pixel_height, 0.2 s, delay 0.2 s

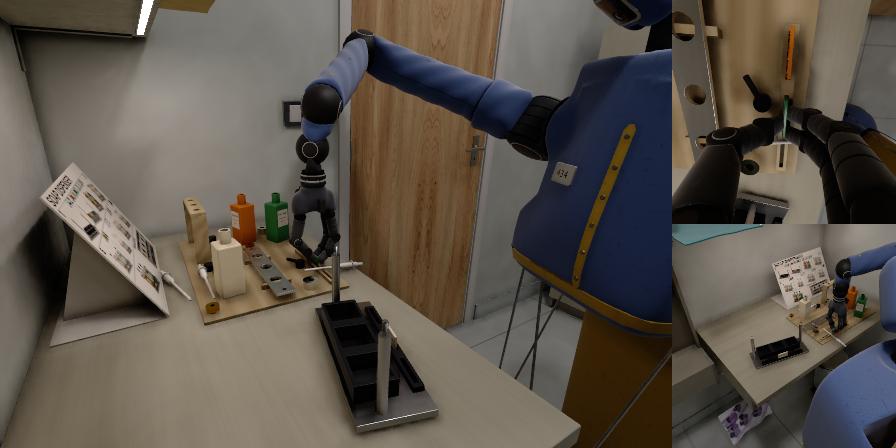R -54 357 834, 0 100 0, 88 0 48, 0, tips 0 -10 175, 15 11 177, -15 10 177. Base. Camera 401, 0 31 95, 100 0 0

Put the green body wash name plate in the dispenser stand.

R319245077500501500500t500524487i500479491m500480491 B500500500
